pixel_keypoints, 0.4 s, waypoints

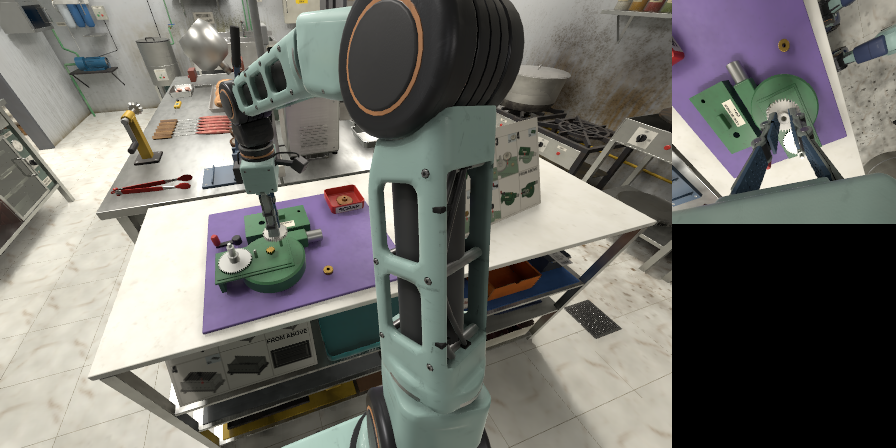R -148 2 632, 1 75 67, 13 66 -74, 19. Base. Camera 589, 0 -75 -66

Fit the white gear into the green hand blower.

R403456517414510510415522522 B500500500
